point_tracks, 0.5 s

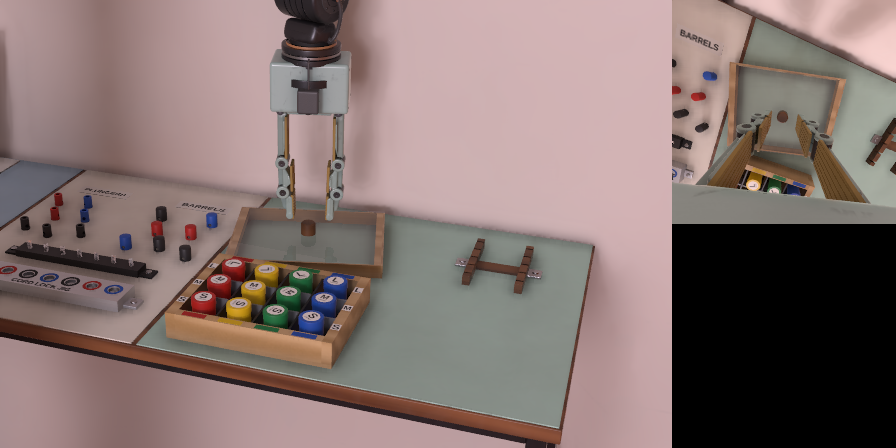R -41 -36 1594, -2 90 43, 100 4 -5, 50. Base. Camera 740, 2 -90 -43
0: (309.9, 130.6, 1.541)
1: (287.9, 199.9, 1.595)
2: (331.1, 201.6, 1.592)
base: (0.000, 0.000, 0.000)

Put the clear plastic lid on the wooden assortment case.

0: (307.9, 147.7, 1.554)
1: (286.2, 215.9, 1.608)
2: (329.0, 217.6, 1.605)
